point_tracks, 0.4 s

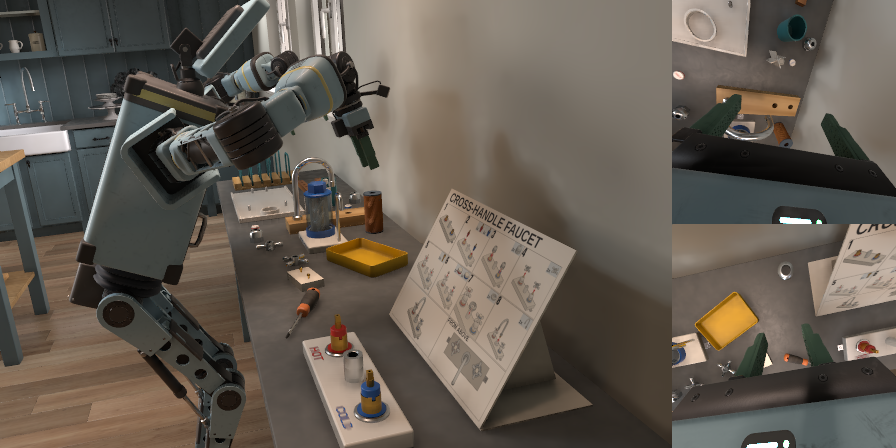R 73 -137 1312, 37 89 27, 24 19 -95, 48. L -90 -332 1973, 35 85 40, 90 -42 10, 110. Base. Camera 570, -7 -95 -29
0: (348.4, 109.9, 1.280)
1: (363.7, 159.7, 1.345)
2: (372.8, 162.4, 1.280)
10: (294.4, 89.1, 1.925)
11: (325.7, 115.3, 1.979)
12: (290.1, 130.9, 1.966)
base: (0.000, 0.000, 0.000)

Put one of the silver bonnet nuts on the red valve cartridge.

0: (348.4, 109.7, 1.281)
1: (363.8, 159.6, 1.345)
2: (372.8, 162.2, 1.281)
10: (294.5, 89.3, 1.926)
11: (325.8, 115.4, 1.980)
12: (290.2, 131.0, 1.967)
base: (0.020, 0.056, -0.001)
